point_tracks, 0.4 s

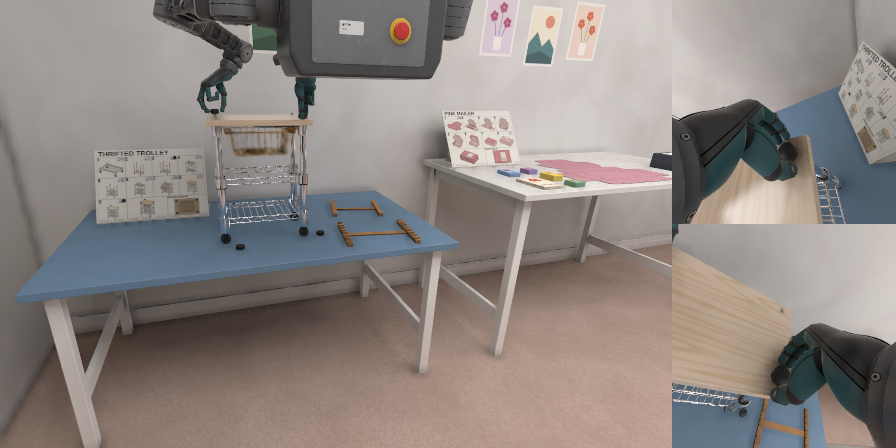R -112 -369 1266, -2 94 35, 0 -35 94, 42, tips 14 19 125, 24 75 125, 6 75 125, -10 40 66. L -433 -411 1348, -1 94 35, 80 -20 56, 39, tips 15 -20 124, 24 -74 126, 6 -74 125, -10 -40 66. Base. Camera 529, 2 -94 -34
0: (301.1, 74.3, 1.225)
1: (300.9, 113.5, 1.237)
2: (302.4, 112.1, 1.295)
3: (0.014, 0.019, 0.125)
4: (0.024, 0.075, 0.125)
5: (0.006, 0.075, 0.125)
6: (-0.010, 0.040, 0.066)
10: (209.8, 71.4, 1.306)
11: (221.5, 107.4, 1.364)
12: (205.2, 107.9, 1.331)
13: (0.015, -0.020, 0.124)
14: (0.024, -0.074, 0.126)
15: (0.006, -0.074, 0.125)
16: (-0.010, -0.040, 0.066)
base: (0.000, 0.000, 0.000)

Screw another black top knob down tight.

0: (301.1, 67.4, 1.218)
1: (300.8, 106.9, 1.230)
2: (302.3, 105.8, 1.288)
3: (0.015, 0.018, 0.124)
5: (0.006, 0.076, 0.125)
10: (209.9, 71.4, 1.306)
11: (220.9, 107.3, 1.367)
12: (206.0, 107.9, 1.329)
13: (0.015, -0.021, 0.124)
14: (0.024, -0.073, 0.126)
15: (0.006, -0.073, 0.125)
16: (-0.010, -0.040, 0.065)
